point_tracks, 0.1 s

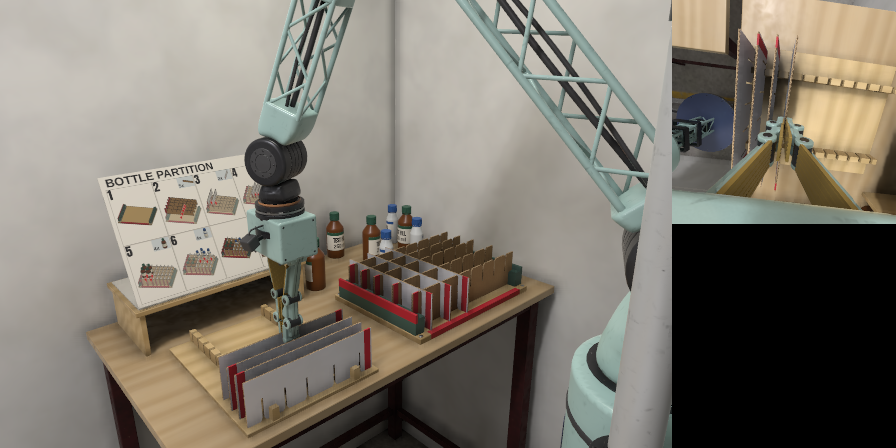R -93 206 1031, 4 95 31, -61 -23 76, 1. Camera 620, -4 -95 -31
0: (283.7, 271.7, 0.994)
1: (290.7, 330.2, 1.023)
2: (284.7, 326.0, 1.039)

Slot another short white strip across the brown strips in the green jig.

0: (283.2, 263.6, 0.988)
1: (290.0, 322.4, 1.018)
2: (284.5, 318.6, 1.033)
